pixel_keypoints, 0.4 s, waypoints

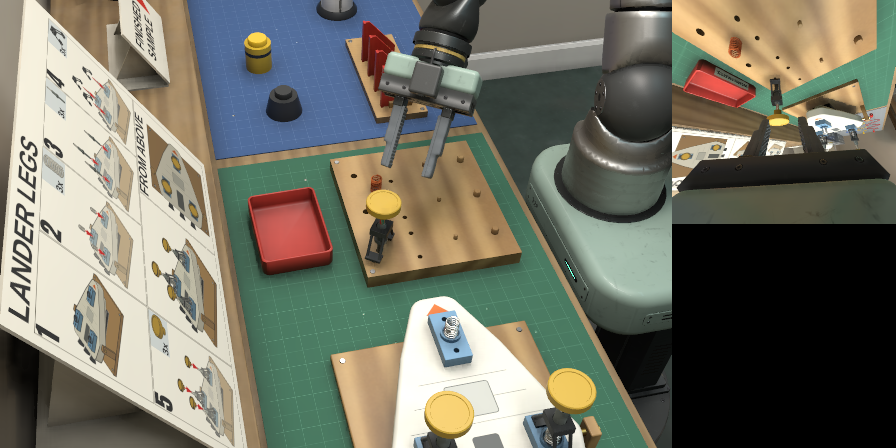R 87 -73 990, -27 96 6, 93 28 -25, 40. Camera 796, 1 -69 -72

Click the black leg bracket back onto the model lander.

R585311529534441529579461529
